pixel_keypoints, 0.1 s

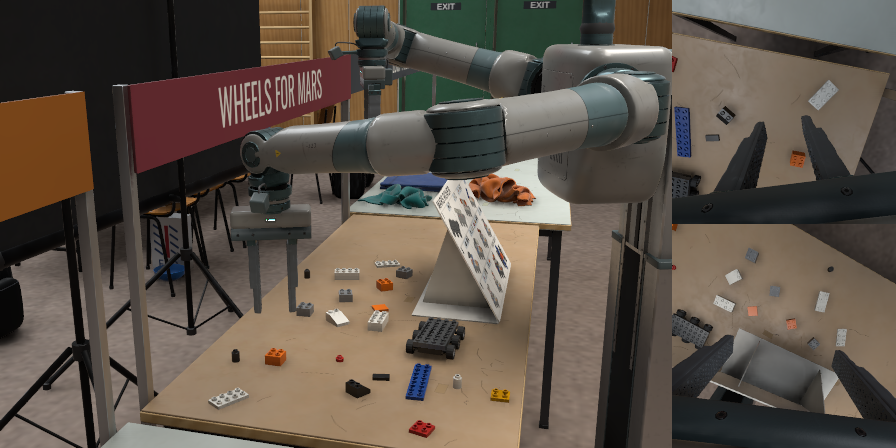R 82 -194 1692, 1 97 26, -3 -26 97, 128. L -102 134 1239, 2 97 26, -100 3 -3, 46. Base. Camera 623, -1 -97 -26

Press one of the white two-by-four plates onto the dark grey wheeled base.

R535293500 L418545507403643515439649498 B500500500
